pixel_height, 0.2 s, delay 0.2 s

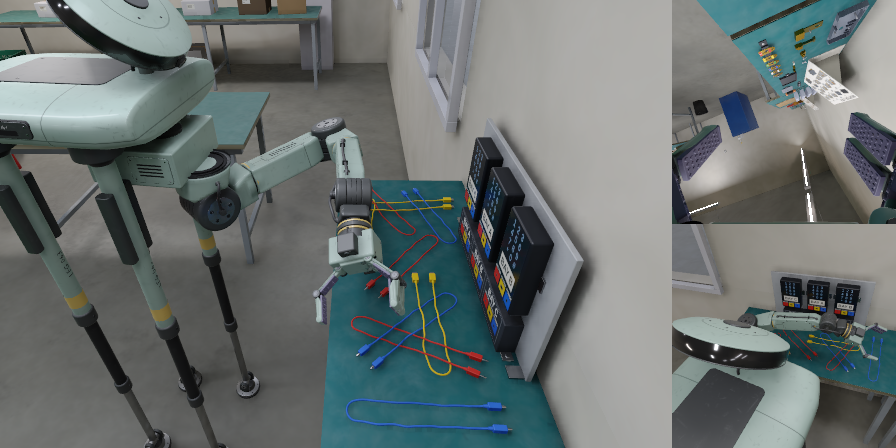R 26 528 458, 1 37 -93, 92 -37 -14, 120. Base. Camera 777, -1 59 81, 100 2 0

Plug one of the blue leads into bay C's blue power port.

R368330175549513489500 B500500500
